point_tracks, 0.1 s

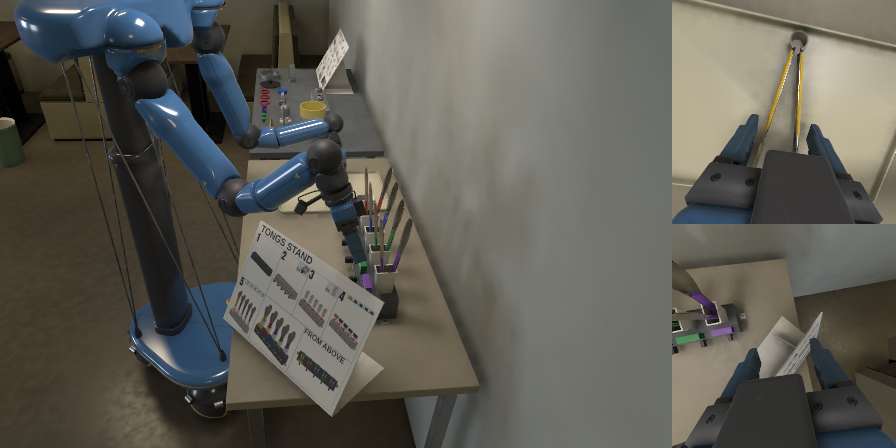R 47 57 1060, 32 88 36, 7 36 -93, 71. L -12 -168 1846, -2 93 38, -99 3 -11, 70. Base. Camera 992, 4 -81 -58
0: (339.1, 200.6, 1.017)
1: (353.9, 240.4, 1.102)
2: (358.4, 257.0, 1.018)
10: (332.3, 149.9, 1.801)
11: (320.3, 180.3, 1.841)
12: (343.2, 179.9, 1.851)
base: (0.000, 0.000, 0.000)

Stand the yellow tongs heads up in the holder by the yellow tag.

0: (339.2, 200.6, 1.017)
1: (353.9, 240.4, 1.103)
2: (358.5, 257.0, 1.018)
10: (332.0, 154.0, 1.811)
11: (320.2, 184.2, 1.851)
12: (343.0, 183.7, 1.861)
